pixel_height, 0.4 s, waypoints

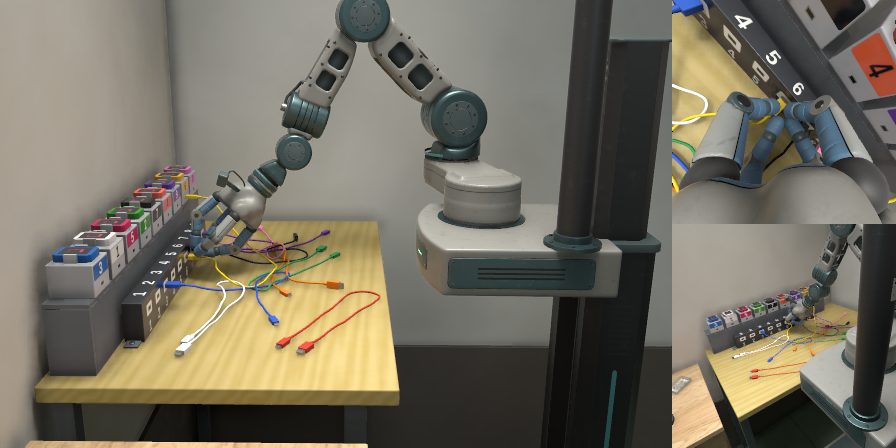R -267 420 1330, -70 70 -16, -14 8 99, 15, tips 0 -20 157, 13 0 156, 0 14 156, -12 0 156. Base. Camera 479, 0 27 96, 100 0 0

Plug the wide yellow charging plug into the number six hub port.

R203246061524485502511t500497500i509500501m500508501r490500502 B500500500
